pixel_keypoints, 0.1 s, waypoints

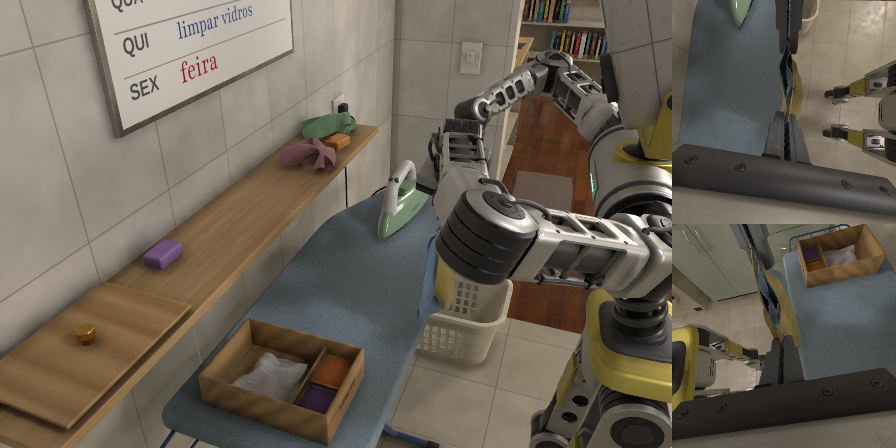R 238 -43 1128, -26 93 -26, -93 -17 32, 2. L 202 -17 1021, 6 54 84, 87 39 -31, 3. Base. Camera 1653, -2 -87 -50

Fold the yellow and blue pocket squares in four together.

R628387495623469498609465499 L616427500616491499602482501
